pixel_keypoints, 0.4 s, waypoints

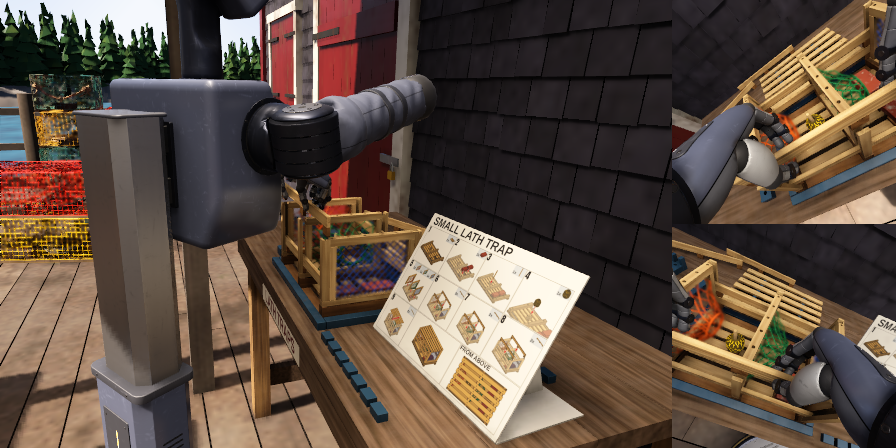R -63 -46 1243, -13 85 50, 96 -2 29, 4, tips 15 37 124, 25 54 126, 6 56 125, -10 43 55, -22 42 51. L -120 -86 1390, 1 98 21, -94 8 -33, 26, tips 15 -26 125, 24 -67 125, 6 -68 126, -10 -40 66, -21 -39 59. Base. Camera 545, 2 -96 -27

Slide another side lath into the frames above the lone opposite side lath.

R479406500470471501478471499t504520493i496487495m500492496r500499501l500500500 L455388500450453502462452498t500492500i500507500m500508500r500500500l500500500 B500500500
